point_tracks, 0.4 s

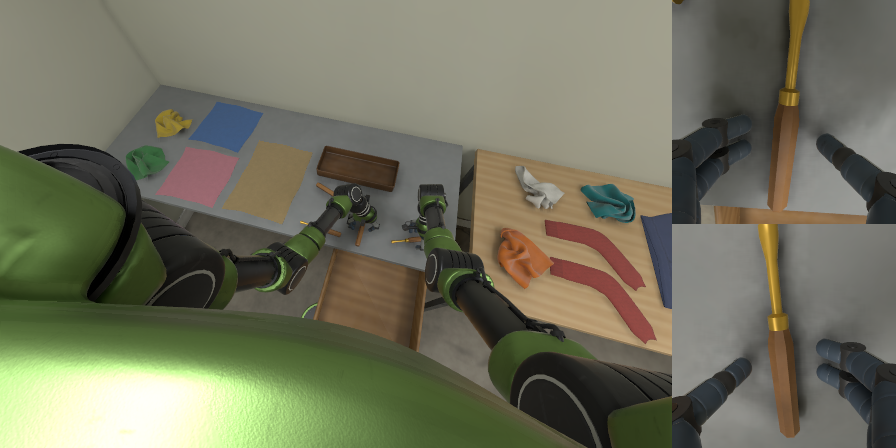R 325 59 1000, 0 41 91, -10 -91 41, 54, tips 0 -36 145, 12 35 146, -12 35 146. L 108 13 1020, 0 41 91, 96 25 -11, 54, tips 0 36 145, 12 -35 146, -12 -35 146. Base. Head 18 66. Camera 1757, 0 -41 -91
0: (424.7, 225.5, 0.891)
1: (417.2, 246.0, 0.985)
2: (412.9, 229.0, 1.015)
3: (0.000, -0.036, 0.145)
4: (0.012, 0.035, 0.146)
5: (-0.012, 0.035, 0.146)
10: (364.1, 213.2, 0.910)
11: (369.8, 228.4, 1.015)
12: (352.3, 224.0, 1.024)
13: (0.000, 0.036, 0.145)
14: (0.012, -0.035, 0.146)
15: (-0.012, -0.035, 0.146)
base: (0.000, 0.000, 0.000)
head: (0.310, 1.145)

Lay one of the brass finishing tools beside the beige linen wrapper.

0: (424.0, 226.4, 0.897)
1: (416.6, 246.7, 0.991)
2: (412.3, 229.7, 1.021)
4: (0.012, 0.036, 0.146)
5: (-0.012, 0.036, 0.146)
10: (363.8, 213.7, 0.916)
11: (369.5, 228.8, 1.021)
12: (352.0, 224.4, 1.030)
13: (0.000, 0.037, 0.146)
